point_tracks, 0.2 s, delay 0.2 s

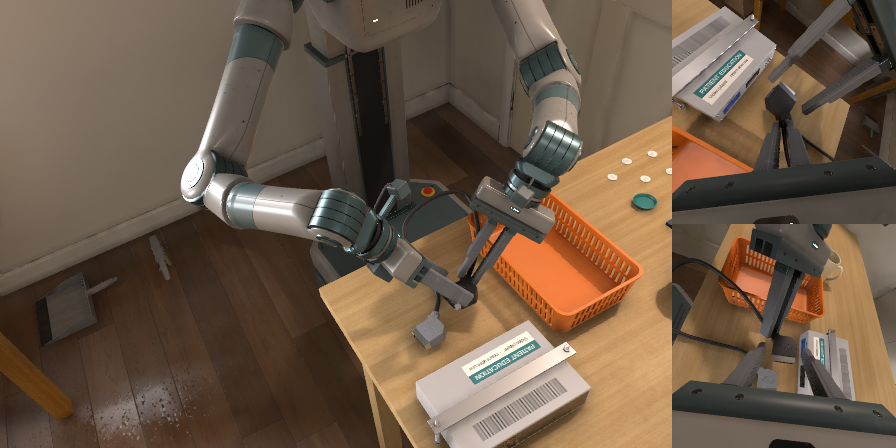R 193 103 965, 73 43 52, 36 41 -84, 68. L 236 88 1015, -39 79 47, -87 -48 9, 14. Camera 914, -14 -68 -72
0: (402.1, 255.7, 0.902)
1: (436.8, 272.0, 1.002)
2: (464.5, 298.1, 0.928)
10: (504.4, 218.8, 0.959)
11: (460.0, 268.3, 1.016)
12: (477.3, 277.7, 1.013)

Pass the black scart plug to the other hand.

0: (355.1, 246.7, 0.864)
1: (396.1, 264.5, 0.964)
2: (421.7, 291.0, 0.890)
10: (497.7, 215.3, 0.953)
11: (461.2, 270.9, 1.006)
12: (471.8, 274.9, 1.007)
